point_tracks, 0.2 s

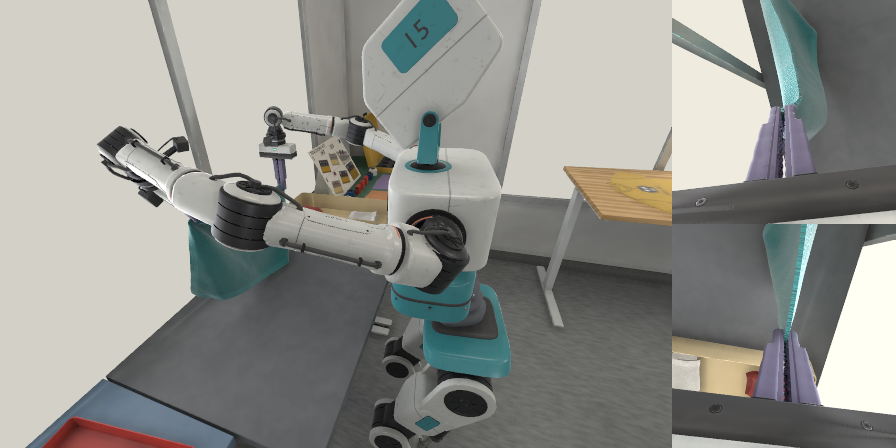R -207 -143 1173, 3 87 49, -95 -13 28, 3. L -359 -22 775, 7 43 90, 84 47 -29, 4. Base. Camera 676, -6 -88 -47
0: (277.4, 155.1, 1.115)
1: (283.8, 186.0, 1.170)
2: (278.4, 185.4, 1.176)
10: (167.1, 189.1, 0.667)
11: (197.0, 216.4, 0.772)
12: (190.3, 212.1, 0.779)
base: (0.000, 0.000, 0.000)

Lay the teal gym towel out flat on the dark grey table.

0: (277.6, 147.7, 1.119)
1: (284.3, 176.8, 1.191)
2: (279.7, 176.0, 1.196)
10: (168.8, 202.2, 0.697)
11: (198.5, 222.1, 0.807)
12: (192.3, 219.6, 0.811)
